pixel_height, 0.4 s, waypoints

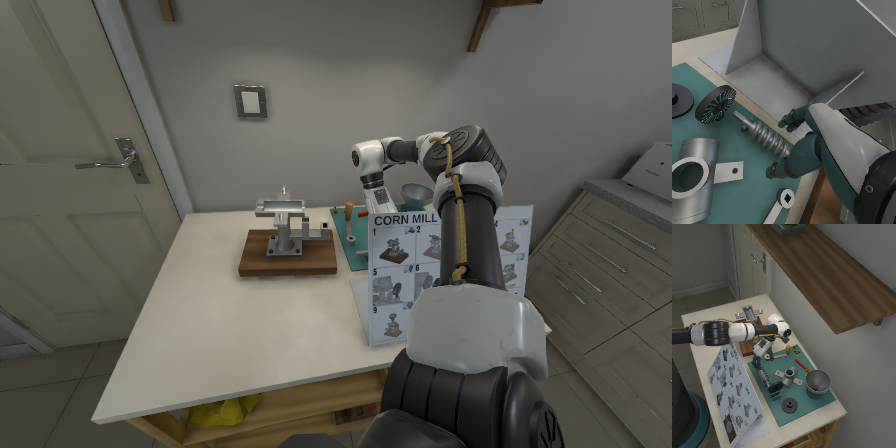R 180 447 553, 11 99 11, 38 6 -92, 67, tips 15 5 127, 26 87 128, 6 89 127, -10 39 64, -22 41 57. Base. Head -52 34. Camera 549, 5 62 78, 100 -8 0

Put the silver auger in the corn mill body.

R388235093498518499522t500490498i498512498m499509498r500500502l500499502 B500500500
